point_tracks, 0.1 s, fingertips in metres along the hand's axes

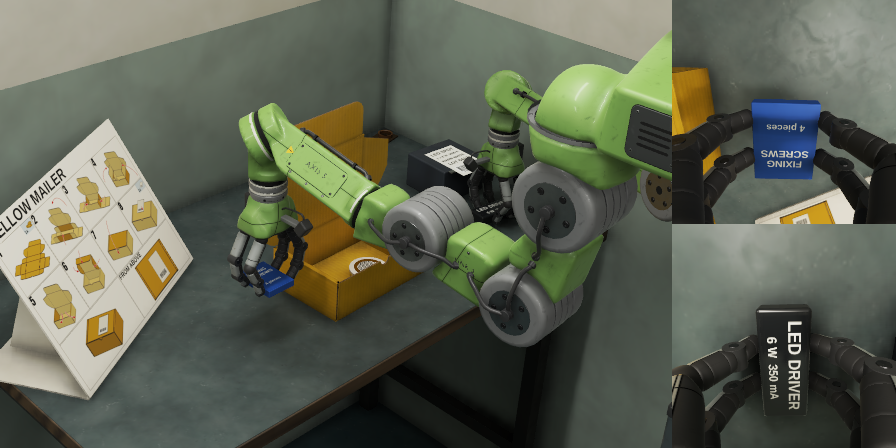R 318 -28 2172, -3 86 50, -57 -43 70, 35, tips 19 -25 146, 18 26 146, -18 26 146, -18 -25 146. L -109 83 1750, -3 86 50, -71 34 -62, 49, tips 18 33 146, 18 -32 146, -18 -32 146, -18 33 146. Base. Camera 1876, 3 -86 -50
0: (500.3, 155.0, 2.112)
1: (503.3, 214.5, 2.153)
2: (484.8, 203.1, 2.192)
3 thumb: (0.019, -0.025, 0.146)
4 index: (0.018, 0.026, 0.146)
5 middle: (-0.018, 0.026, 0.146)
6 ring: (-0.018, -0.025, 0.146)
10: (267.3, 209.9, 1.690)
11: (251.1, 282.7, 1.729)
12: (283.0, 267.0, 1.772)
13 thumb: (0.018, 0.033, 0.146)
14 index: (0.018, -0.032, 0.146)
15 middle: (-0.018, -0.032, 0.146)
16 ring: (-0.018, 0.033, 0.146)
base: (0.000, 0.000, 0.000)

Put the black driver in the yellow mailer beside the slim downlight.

0: (504.8, 144.0, 2.087)
1: (505.2, 202.9, 2.133)
2: (491.4, 194.6, 2.161)
3 thumb: (0.019, -0.014, 0.143)
4 index: (0.018, 0.009, 0.141)
5 middle: (-0.018, 0.009, 0.141)
6 ring: (-0.018, -0.009, 0.141)
10: (267.4, 209.9, 1.689)
11: (254.8, 281.0, 1.733)
12: (279.8, 268.6, 1.767)
13 thumb: (0.018, 0.021, 0.144)
14 index: (0.018, -0.014, 0.143)
15 middle: (-0.018, -0.015, 0.142)
16 ring: (-0.018, 0.015, 0.143)
